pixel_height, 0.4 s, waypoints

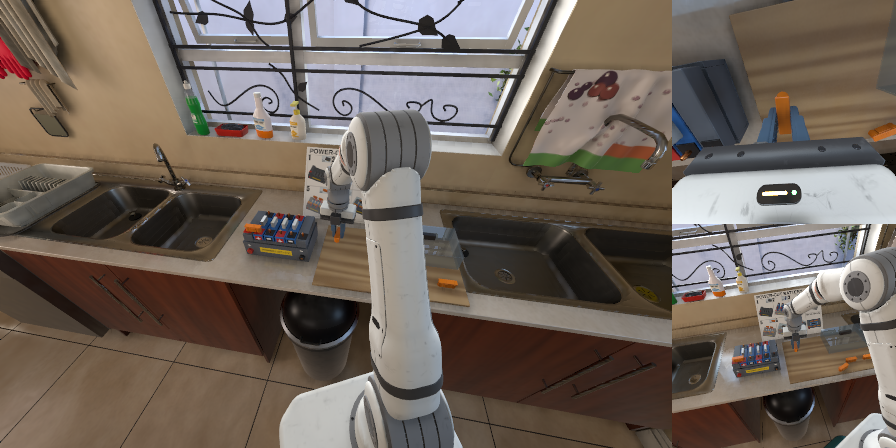R 8 570 604, 0 100 0, 97 0 -24, 17. Base. Camera 673, 0 66 75, 100 0 0

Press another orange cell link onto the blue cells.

R313222150500578501483 B500500500
